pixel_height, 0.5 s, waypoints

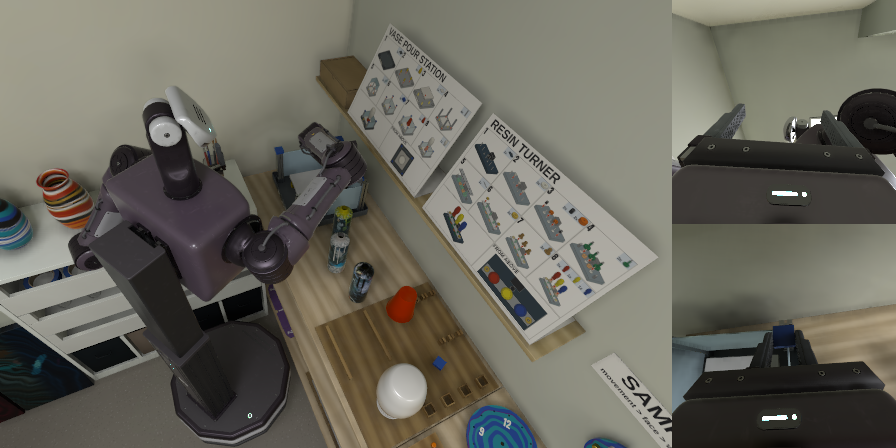R 168 965 1013, 66 71 26, 37 0 -93, 30. L -328 746 827, 0 -100 0, -81 0 -59, 110. Base. Camera 1174, 7 78 63, 100 -9 0

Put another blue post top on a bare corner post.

R356176205500499500470 L197154429500500500500 B500500500
